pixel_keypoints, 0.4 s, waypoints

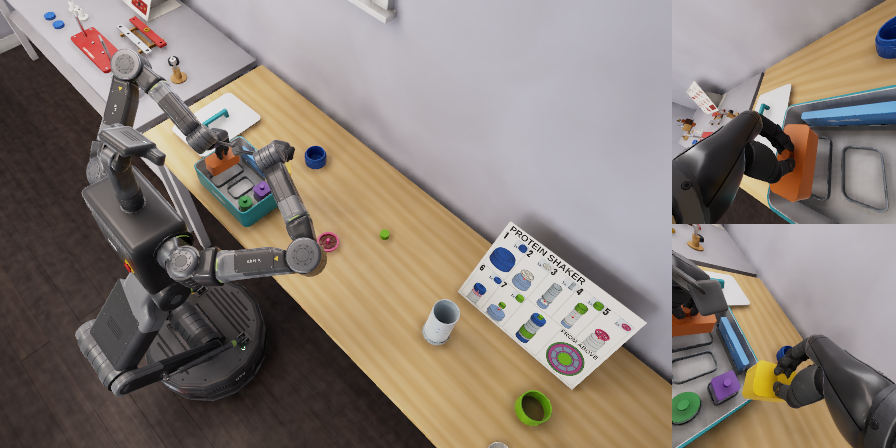R -192 -193 1574, -6 44 90, 20 -87 44, 9, tips 15 33 124, 24 55 125, 6 58 126, -10 43 56, -22 42 51. L -399 -248 1701, -11 49 86, -17 85 -50, 9, tips 15 -32 124, 24 -55 126, 6 -58 125, -10 -43 56, -22 -42 51. Base. Camera 1435, 0 -54 -84

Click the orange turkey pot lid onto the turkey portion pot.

R439378500439414501441407498t500511497i499496499m500492496r500500500l500500500 L384371514386406515387399511t500489497i499503499m500508496r500500500l501500500 B500500500
